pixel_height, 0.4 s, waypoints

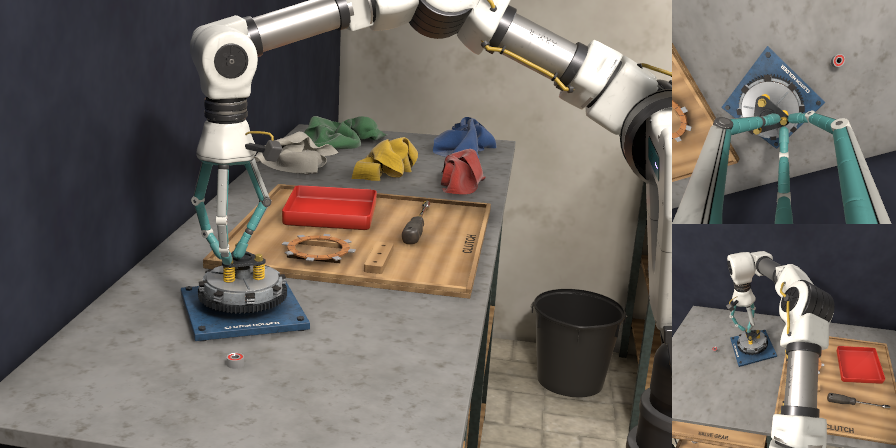R -147 503 1269, 0 100 0, -88 0 -47, 14, tips 0 -13 199, 12 7 199, -11 6 199. Base. Camera 609, 1 34 94, 100 -2 0

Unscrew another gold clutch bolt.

R229253104500476500490t500506500i493495500m501499500
